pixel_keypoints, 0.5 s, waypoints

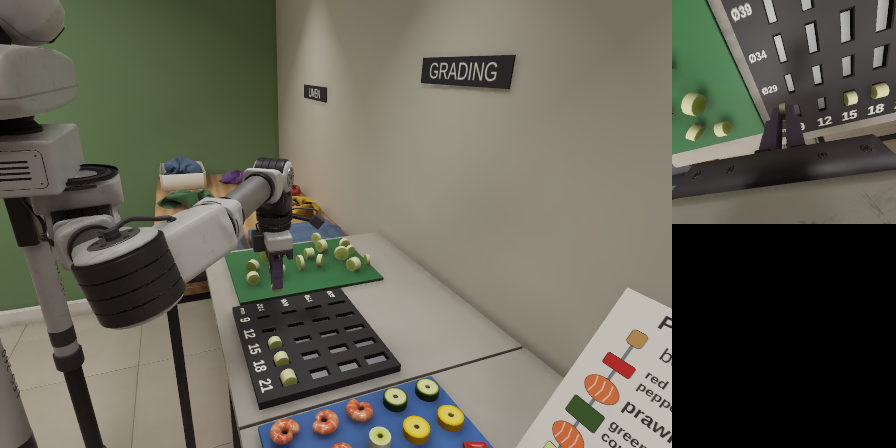R -122 118 824, -2 93 36, 32 35 -88, 7. Base. Camera 492, 3 -93 -36

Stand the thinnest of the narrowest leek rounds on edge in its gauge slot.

R424531480425608477428616484 B500500500
